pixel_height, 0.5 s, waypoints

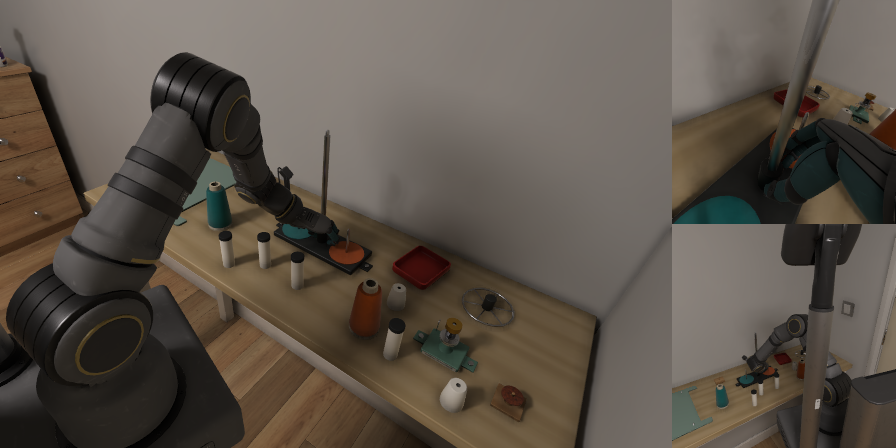R 7 534 694, 21 87 45, 91 0 -42, 26, tips 8 17 105, 18 56 105, 3 56 105. Camera 569, 4 58 81, 100 -6 0

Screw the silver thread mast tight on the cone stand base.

R315234035500500500496t505505499i500501500m500500500
